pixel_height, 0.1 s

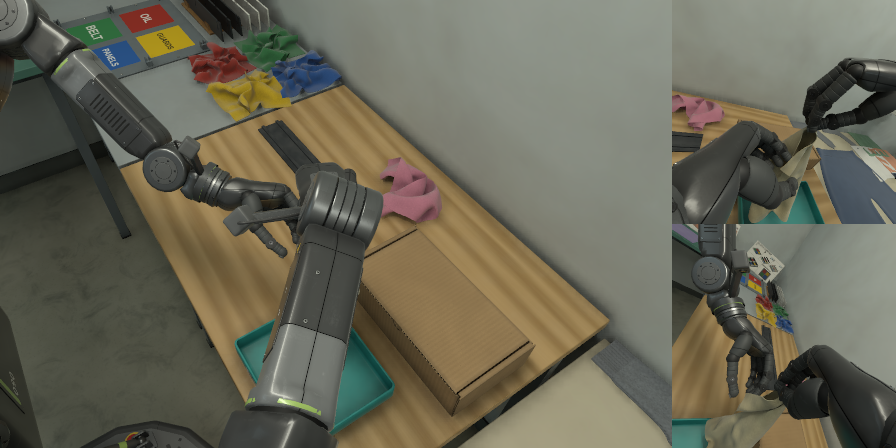R -31 548 481, -3 98 21, -14 -21 97, 0, tips 15 52 120, 21 56 125, 3 57 125, -13 52 122, -28 54 110. L -67 616 493, 49 44 -76, -84 0 -54, 22, tips 15 -28 124, 21 -65 125, 4 -66 125, -13 -66 122, -27 -68 109. Base. Camera 841, 0 76 65, 100 0 0

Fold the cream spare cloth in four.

R313219293t504517490i499484493m501492496r500500500 L293245222500499500495t500496500i500502500m500501500r500502500l500502500 B500500500
